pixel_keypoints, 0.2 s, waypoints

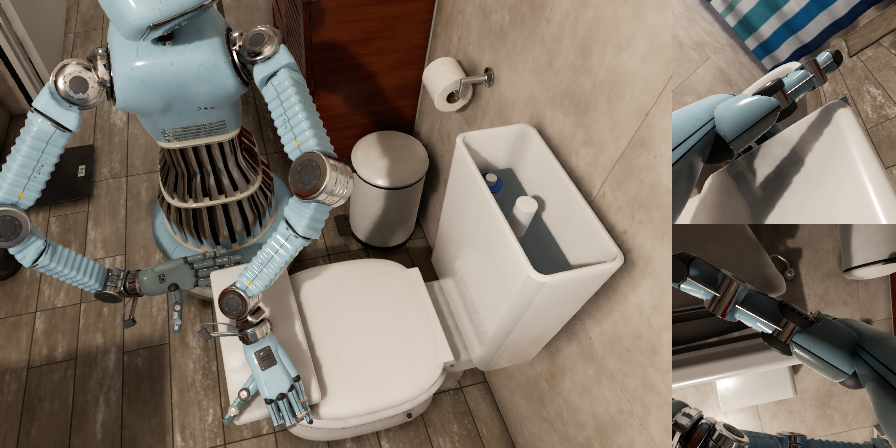R -307 147 1148, 54 11 -83, 83 -24 51, 108, tips 123 35 39, 30 206 83, 5 222 84, -20 206 87, -43 176 76. L -123 378 1039, 2 65 76, -48 -66 57, 0, tips 112 -93 55, 24 -105 126, 6 -110 127, -13 -117 123, -30 -152 106. Camera 1083, 1 -61 -80

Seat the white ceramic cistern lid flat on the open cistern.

R351578494337608493391581489t500500500i490493510m508492513r499500499 L431733494436761496442777492t500500500i504498503m500500500r502507498l502498499
